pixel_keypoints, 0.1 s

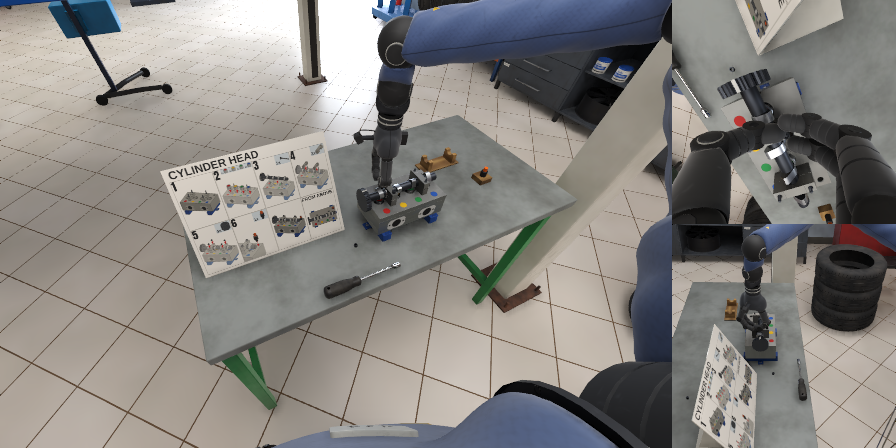R 130 -127 858, 0 65 76, 1 -76 65, 0, tips 0 -10 159, 15 2 157, -15 15 162. Base. Head -12 49. Camera 1541, 0 -65 -76

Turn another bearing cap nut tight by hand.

R550381499546437500542430498t500497500i500503500m500503500 B500500500
